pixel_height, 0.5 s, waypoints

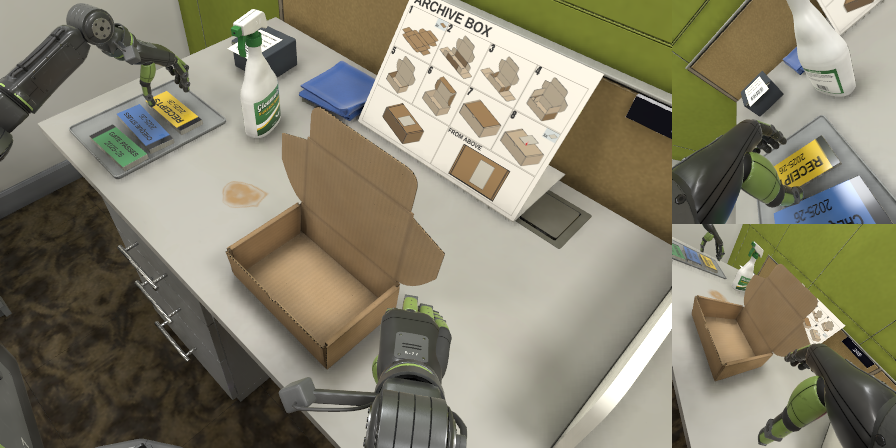R 76 608 304, 4 97 24, 18 -25 95, 96, tips 15 -12 123, 21 106 124, 4 106 126, -13 107 122, -28 104 102. L -367 711 989, -1 100 0, -72 -1 -69, 68, tips 15 -7 125, 21 -90 126, 4 -91 125, -12 -90 122, -28 -92 108. Base. Camera 781, 1 76 65, 100 -1 0

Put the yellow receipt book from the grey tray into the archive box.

R392357173t500500500i500500500m500500500r500500500l500499500 L175108022500500500488t500496499i500504499m500504500r500501500l500501501 B500500500
